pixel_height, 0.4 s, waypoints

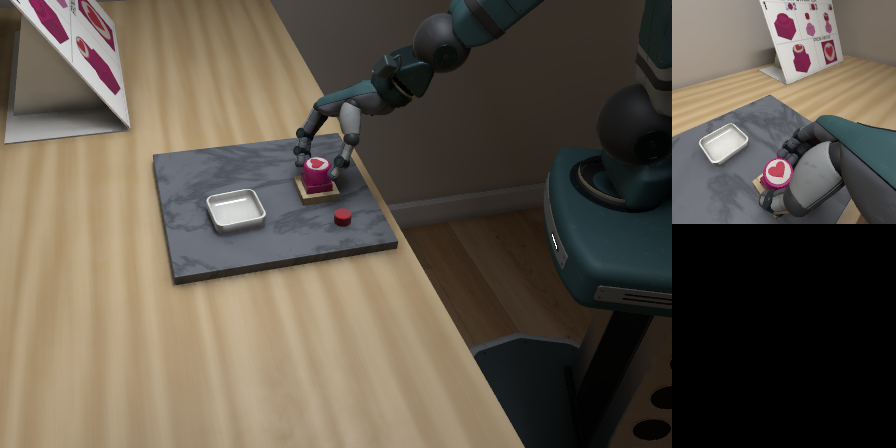R 6 565 816, -32 79 -52, -70 17 69, 45, tips 15 17 125, 21 77 126, 4 77 125. Camera 628, 3 64 77, 100 -5 0

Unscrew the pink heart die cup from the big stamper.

R317163063499502501493t500505500i500494500m500495500
